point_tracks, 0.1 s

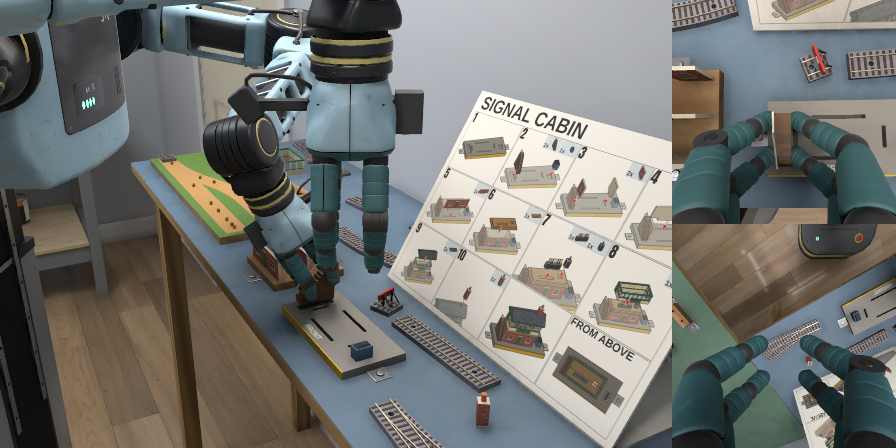R 12 15 540, 0 93 38, 5 -38 92, 27, tips 19 -22 131, 19 22 131, -19 22 131, -19 -22 131. L -25 74 886, 38 75 53, 44 36 -82, 9, tips 19 11 131, 19 -14 131, -19 -12 131, -19 12 130. Base. Camera 1310, -1 -93 -38
0: (350.5, 93.3, 0.494)
1: (349.1, 253.9, 0.518)
2: (350.6, 230.3, 0.561)
3: (0.019, -0.022, 0.131)
4: (0.019, 0.022, 0.131)
5: (-0.019, 0.022, 0.131)
6: (-0.019, -0.022, 0.131)
10: (277.8, 209.5, 0.822)
11: (320.7, 283.5, 0.874)
12: (311.9, 274.2, 0.897)
13: (0.019, 0.011, 0.131)
14: (0.019, -0.014, 0.131)
15: (-0.019, -0.012, 0.131)
16: (-0.019, 0.012, 0.130)
base: (0.000, 0.000, 0.000)

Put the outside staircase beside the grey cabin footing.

0: (350.1, 93.2, 0.494)
1: (349.0, 253.8, 0.518)
2: (350.4, 230.4, 0.561)
3: (0.019, -0.022, 0.130)
10: (278.3, 211.8, 0.823)
11: (319.4, 284.5, 0.879)
12: (313.2, 277.9, 0.895)
13: (0.019, 0.000, 0.126)
14: (0.019, 0.003, 0.124)
15: (-0.019, 0.003, 0.123)
16: (-0.019, -0.002, 0.124)
base: (0.000, 0.000, -0.001)
